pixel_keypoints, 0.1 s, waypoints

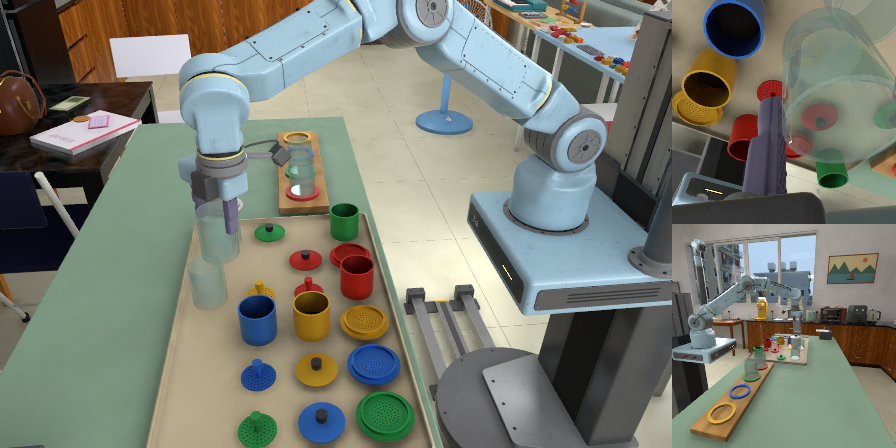R -156 0 776, -1 85 53, -77 -35 54, 57. Base. Camera 1428, 0 -84 -54

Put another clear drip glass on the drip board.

R417341607436457601411435597 B500500500
